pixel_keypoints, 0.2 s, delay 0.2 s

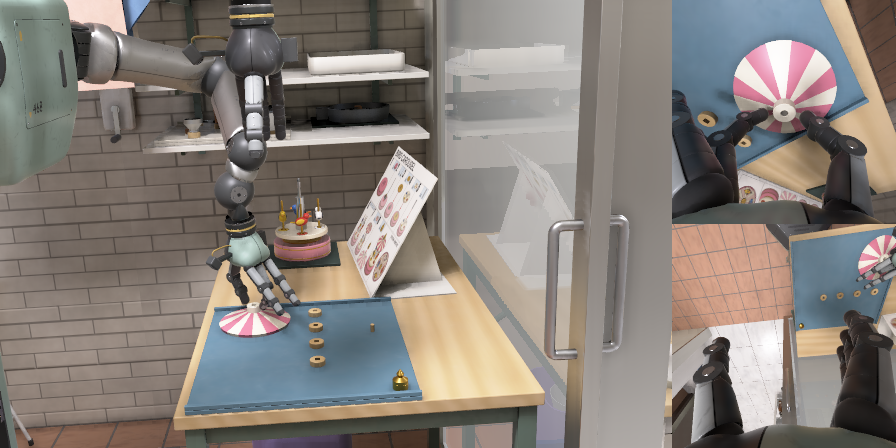R -104 -119 994, 4 96 27, -2 -27 96, 126, tips 0 -75 145, 23 74 147, 0 74 147, -23 74 147. L -167 153 1458, 12 93 34, -74 -15 65, 36, tips 0 28 145, 23 -102 129, 0 -26 147, -23 -100 131. Base. Camera 591, -4 -96 -27

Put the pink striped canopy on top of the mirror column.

R418237500419383500428359500 L408534501413613495423617507t500488498i500504503m500516496r500501501 B500500500
